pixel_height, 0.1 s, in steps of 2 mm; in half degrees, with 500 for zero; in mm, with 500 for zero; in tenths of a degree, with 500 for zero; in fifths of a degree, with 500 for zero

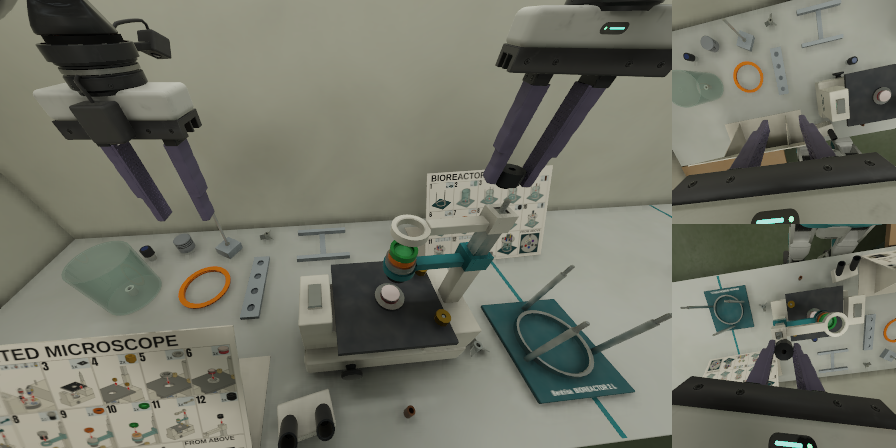R 239 155 275, 0 100 1, -98 0 20, 32. L -233 215 269, -1 100 0, 100 1 3, 55. Base. Head 2 42. Camera 1364, 0 67 74, 100 0 0

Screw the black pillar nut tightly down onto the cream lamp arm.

R529172611499497500492 L183210575500500500500 B500500500
